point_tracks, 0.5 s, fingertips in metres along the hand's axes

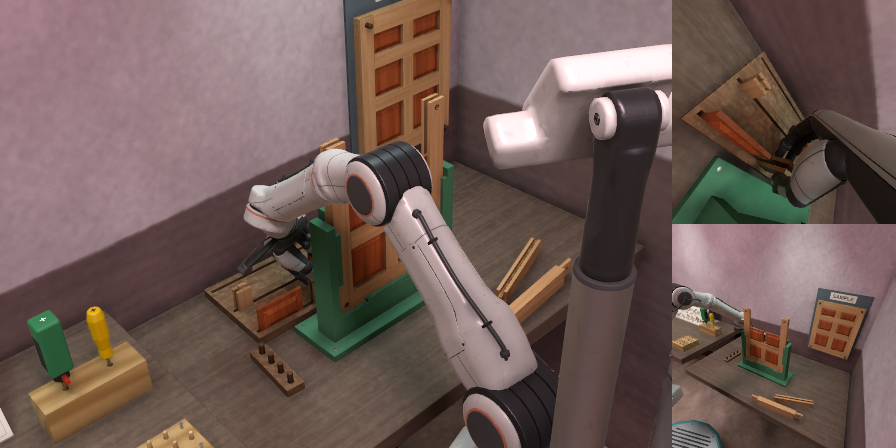R -44 117 1747, 59 64 50, -45 -26 86, 27, tips 22 45 175, 33 93 177, 9 93 177, -14 57 92, -30 56 83. Base. Camera 1133, -5 -83 -55
0: (279.2, 242.6, 1.687)
1: (319.0, 281.1, 1.727)
2: (309.5, 274.2, 1.767)
3 thumb: (0.022, 0.045, 0.175)
4 index: (0.033, 0.093, 0.177)
5 middle: (0.009, 0.093, 0.177)
6 ring: (-0.014, 0.057, 0.092)
7 little: (-0.030, 0.056, 0.083)
base: (0.000, 0.000, 0.000)

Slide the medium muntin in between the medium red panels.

0: (279.4, 242.8, 1.687)
1: (318.7, 281.1, 1.729)
2: (309.8, 274.5, 1.767)
3 thumb: (0.023, 0.052, 0.176)
4 index: (0.030, 0.089, 0.178)
5 middle: (0.006, 0.088, 0.179)
6 ring: (-0.014, 0.057, 0.093)
7 little: (-0.030, 0.056, 0.085)
